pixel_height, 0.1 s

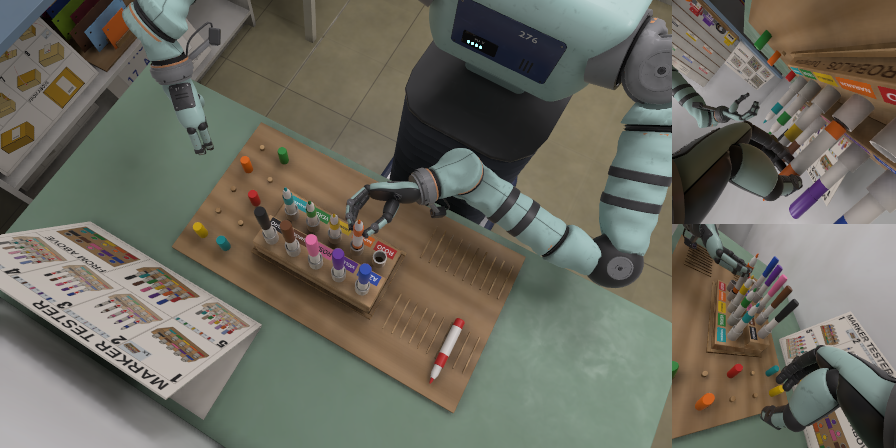R -243 742 436, 0 100 0, 23 0 -97, 30, tips 13 18 105, 18 61 106, 4 61 105. L 29 774 272, -55 1 -84, 84 2 -55, 14, tips 12 -27 105, 18 -53 106, 3 -53 106. Base. Camera 922, -2 94 34, 100 2 0

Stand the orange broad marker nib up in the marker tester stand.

R204134180500500500499t500501499i500499500m500500500 L360228143500500501486t500493498i499505498m500503499 B500500500
